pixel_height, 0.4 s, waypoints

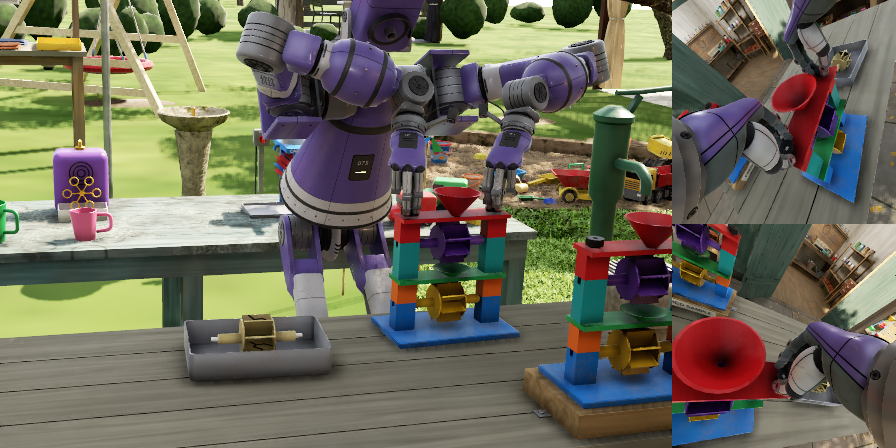R 154 415 1722, 0 100 0, -11 0 -99, 18, tips 15 28 124, 24 58 125, 6 63 126, -10 41 57. L 321 416 1785, 0 100 0, 40 0 92, 19, tips 15 -30 124, 24 -66 126, 6 -64 125, -10 -42 56. Base. Camera 665, 1 25 97, 100 -4 0

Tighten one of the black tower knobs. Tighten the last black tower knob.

R411206250500508500506t501497500i500504500m500503500r500500501 L496202249500510500505t500503500i500497500m500497500r500501500 B500500500
